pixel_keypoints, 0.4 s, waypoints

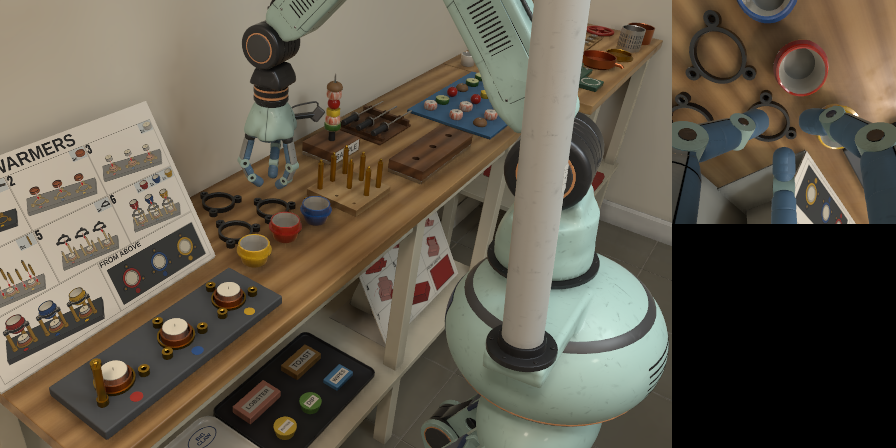R -121 -86 1213, -6 84 54, -10 54 -84, 27, tips 0 -21 147, 18 11 147, -19 11 146. Base. Camera 737, 6 -83 -55

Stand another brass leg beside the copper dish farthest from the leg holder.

R479295591478373583476386590t500500500i500500499m500500500 B500500500
